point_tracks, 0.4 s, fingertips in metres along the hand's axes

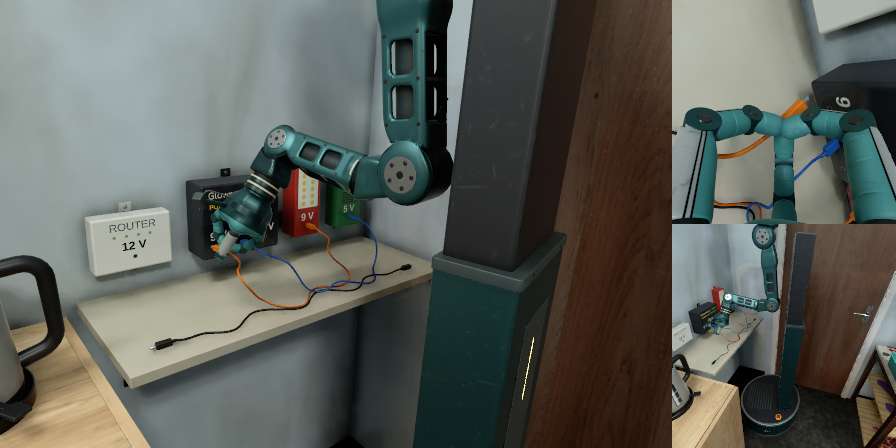R -219 52 927, -51 65 57, 20 -56 81, 0, tips 0 -9 137, 4 3 134, -9 5 137. Base. Camera 433, 5 -96 -29
0: (247.8, 208.9, 0.858)
1: (221.3, 252.6, 0.919)
2: (225.2, 246.4, 0.935)
3 thumb: (0.000, -0.009, 0.137)
4 index: (0.004, 0.003, 0.134)
5 middle: (-0.009, 0.005, 0.137)
base: (0.000, 0.000, 0.000)

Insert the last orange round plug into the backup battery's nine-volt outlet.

0: (250.4, 212.4, 0.877)
1: (229.0, 252.5, 0.949)
2: (234.7, 246.9, 0.964)
3 thumb: (0.000, 0.004, 0.126)
4 index: (-0.009, -0.005, 0.122)
5 middle: (0.009, -0.005, 0.121)
